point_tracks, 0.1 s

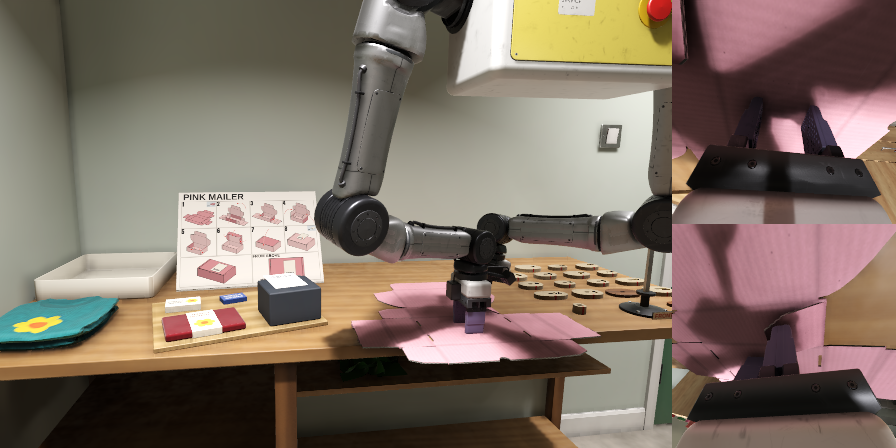R 350 179 1032, -21 97 12, 97 19 16, 0. L 291 217 925, -1 99 15, 13 15 -98, 50. Base. Camera 366, 1 -99 -15
0: (490.0, 249.0, 1.018)
1: (473.7, 295.3, 1.031)
2: (481.1, 296.6, 1.034)
10: (469.8, 268.4, 0.907)
11: (474.1, 327.7, 0.891)
12: (460.3, 315.6, 0.959)
base: (0.000, 0.000, 0.000)

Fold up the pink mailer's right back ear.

0: (501.0, 236.2, 1.017)
1: (482.5, 282.1, 1.028)
2: (489.8, 283.8, 1.032)
10: (469.5, 272.5, 0.908)
11: (473.6, 331.7, 0.891)
12: (459.8, 319.4, 0.960)
